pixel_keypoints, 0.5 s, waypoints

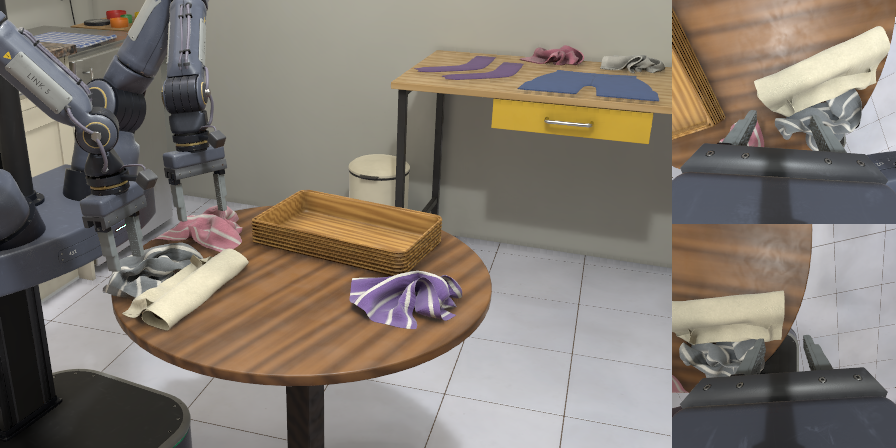R -361 56 1418, 12 93 34, -41 36 -84, 55. L -261 -28 1612, 10 96 26, -79 24 -57, 77. Camera 731, 0 -92 -39

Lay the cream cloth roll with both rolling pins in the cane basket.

R275462462298548469269577464 L374386490352483500407471487
